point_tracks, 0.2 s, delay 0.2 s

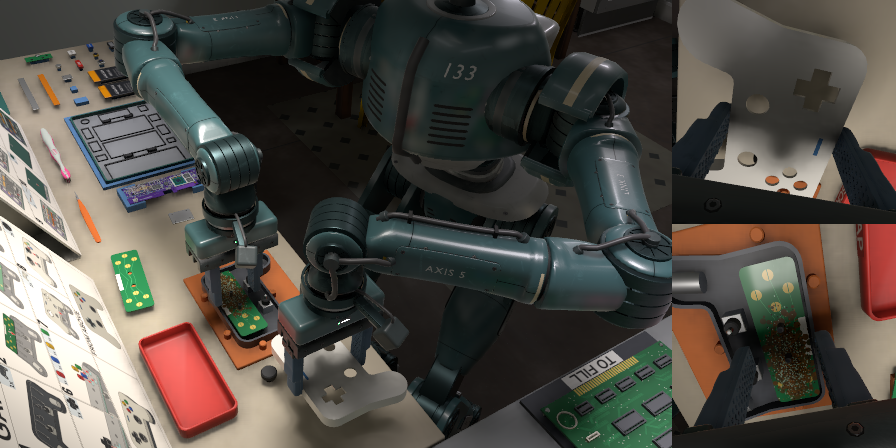R -139 89 941, -5 77 64, -84 31 -44, 47. L -10 173 813, -6 77 63, -85 30 -44, 77. Base. Camera 725, 5 -77 -64
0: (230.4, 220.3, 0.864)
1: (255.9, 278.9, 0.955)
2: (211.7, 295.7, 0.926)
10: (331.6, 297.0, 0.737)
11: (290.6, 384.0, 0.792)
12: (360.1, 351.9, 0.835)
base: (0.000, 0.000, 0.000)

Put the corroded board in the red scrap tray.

0: (230.6, 231.1, 0.875)
1: (243.0, 293.0, 0.958)
2: (225.4, 299.8, 0.946)
10: (331.4, 297.0, 0.737)
11: (294.2, 382.3, 0.794)
12: (356.6, 353.5, 0.832)
